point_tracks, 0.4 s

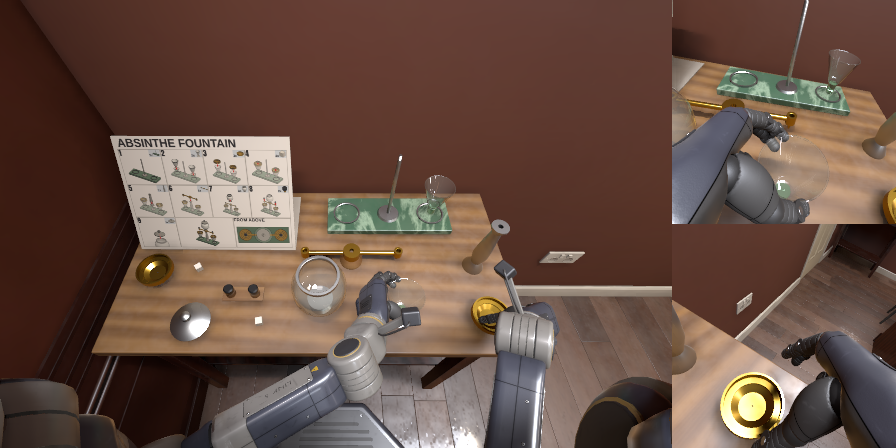R 366 193 660, -6 28 96, 99 -14 10, 95, tips 15 -8 124, 24 102 125, 6 102 125, -10 40 66, -21 39 60. L 141 158 660, 68 21 70, 34 76 -56, 65, tips 15 -8 124, 23 -90 125, 6 -86 125, -10 -43 55, -22 -41 51. Base. Head 0 54. Camera 734, 0 -59 -81
0: (548.6, 314.2, 0.545)
1: (482.7, 319.0, 0.654)
2: (533.3, 310.0, 0.666)
3: (0.015, -0.008, 0.124)
4: (0.024, 0.102, 0.125)
5: (0.006, 0.102, 0.125)
6: (-0.010, 0.040, 0.066)
7: (-0.021, 0.039, 0.060)
10: (366.8, 294.9, 0.576)
11: (411.0, 316.2, 0.636)
12: (392.7, 280.4, 0.684)
13: (0.015, -0.008, 0.124)
14: (0.023, -0.090, 0.125)
15: (0.006, -0.086, 0.125)
16: (-0.010, -0.043, 0.055)
17: (-0.022, -0.041, 0.051)
base: (0.000, 0.000, 0.000)
head: (0.002, 0.941)

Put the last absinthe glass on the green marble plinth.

0: (548.6, 314.3, 0.545)
1: (482.7, 319.0, 0.654)
2: (533.2, 310.0, 0.666)
7: (-0.021, 0.039, 0.059)
10: (363.0, 269.7, 0.547)
11: (407.5, 289.4, 0.614)
12: (390.9, 260.3, 0.652)
13: (0.016, -0.021, 0.123)
14: (0.023, -0.082, 0.126)
15: (0.006, -0.083, 0.125)
16: (-0.010, -0.044, 0.055)
17: (-0.021, -0.041, 0.051)
head: (0.005, 0.941)
